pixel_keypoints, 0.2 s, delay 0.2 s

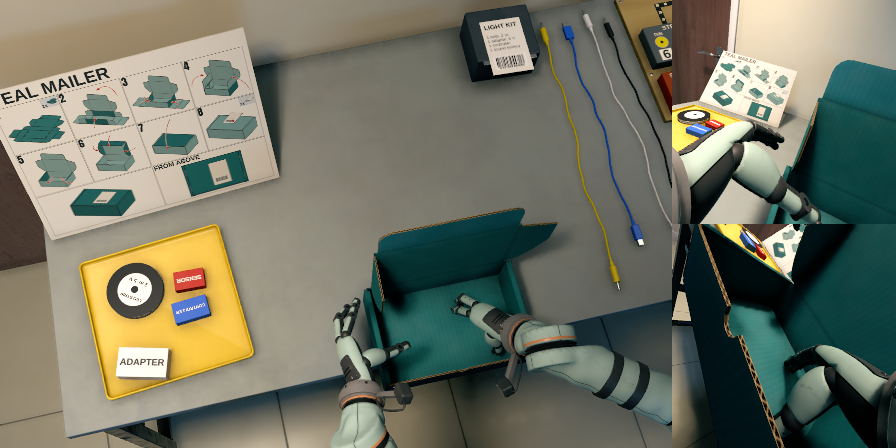R 239 179 1353, -2 34 94, -65 -72 25, 81, tips 14 -7 103, 18 89 104, 4 90 105. L 65 154 1215, 56 -45 70, 77 60 -23, 81, tips 12 11 103, 18 -89 104, 3 -89 105. Base. Camera 2143, 0 -35 -94

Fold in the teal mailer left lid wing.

R651632508658691506618626508t502501500i500500500m501498502 L503711468568680482518610472t500500500i500500500m500500500 B500500500
